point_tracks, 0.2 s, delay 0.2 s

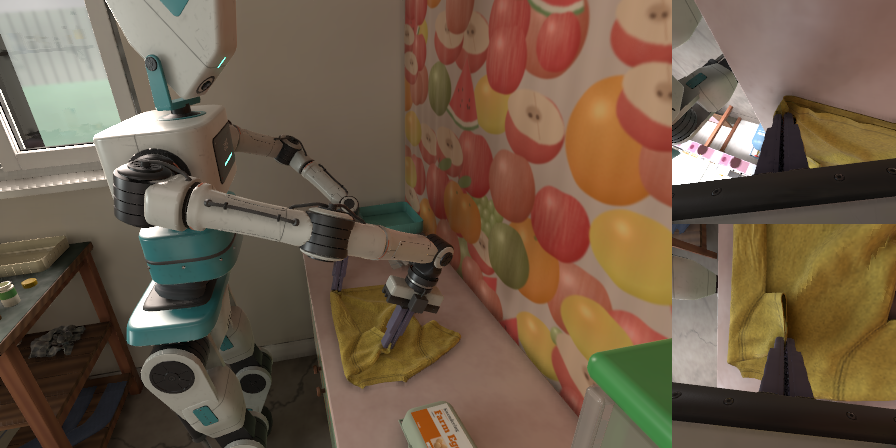R 127 285 945, -35 87 34, 92 26 29, 3. L 2 189 1174, -16 93 -32, 92 26 29, 2. Base. Camera 701, -8 -90 -43
0: (408.2, 300.8, 0.905)
1: (383.4, 340.0, 0.942)
2: (391.7, 341.6, 0.949)
10: (342.0, 247.7, 1.213)
11: (339.2, 286.6, 1.177)
12: (332.4, 285.1, 1.171)
base: (0.000, 0.000, 0.000)

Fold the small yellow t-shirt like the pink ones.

0: (407.7, 299.6, 0.905)
1: (379.3, 338.2, 0.939)
2: (394.9, 341.2, 0.951)
10: (340.6, 247.3, 1.210)
11: (340.9, 286.9, 1.178)
12: (328.1, 284.1, 1.166)
